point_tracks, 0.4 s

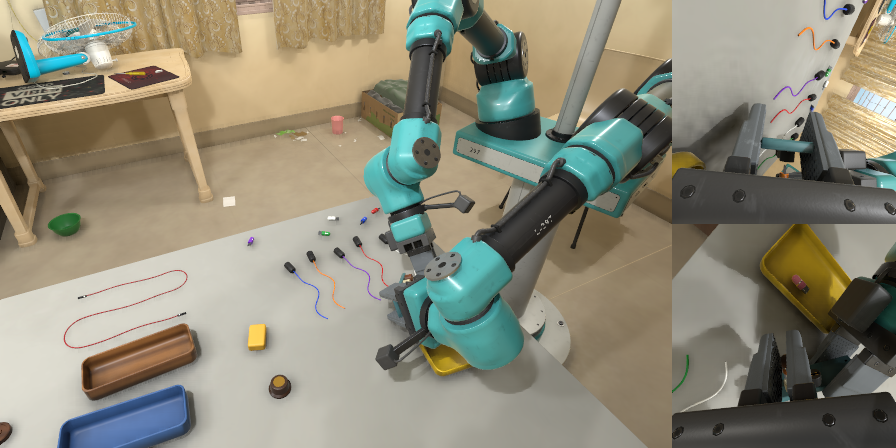R 164 85 724, 34 94 -4, -34 9 -93, 9. L 102 134 702, -47 -1 88, -33 -92 -19, 33. Camera 573, -1 -80 -60
0: (404.3, 207.7, 0.729)
1: (429.3, 270.0, 0.738)
2: (427.1, 273.3, 0.711)
10: (444.5, 316.0, 0.597)
11: (390.1, 287.4, 0.698)
12: (399.7, 315.2, 0.707)

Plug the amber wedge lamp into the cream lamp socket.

0: (405.6, 210.8, 0.729)
1: (430.3, 273.6, 0.734)
2: (428.8, 276.0, 0.715)
10: (444.4, 316.3, 0.597)
11: (393.1, 296.3, 0.701)
12: (396.7, 307.0, 0.705)
